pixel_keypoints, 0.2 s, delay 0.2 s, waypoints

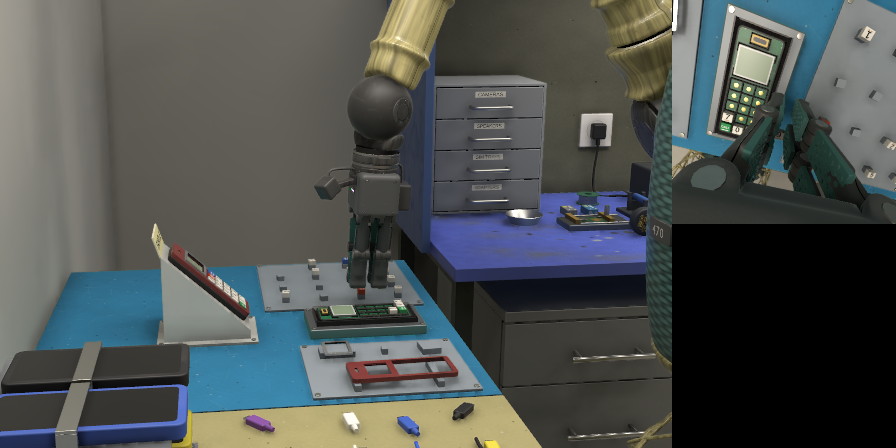R 43 68 1292, -6 97 24, -17 -25 95, 11. Camera 440, 0 -97 -25

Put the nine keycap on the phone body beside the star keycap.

R544461478539594480536585477
